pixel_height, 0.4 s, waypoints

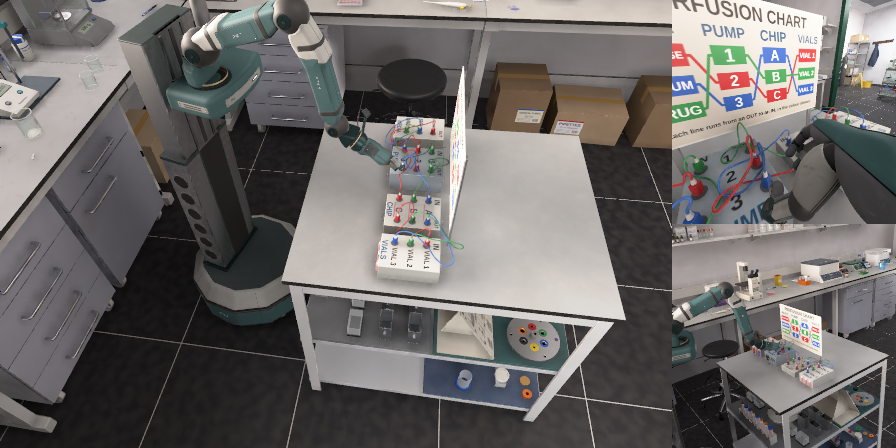R 150 1055 1157, 61 73 31, 49 -4 -87, 25, tips 16 19 107, 17 75 108, 6 44 74. Base. Camera 1173, -4 76 65, 100 5 0

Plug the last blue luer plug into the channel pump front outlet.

R393158136501502501501t500499500i500500500m500500500 B500500500
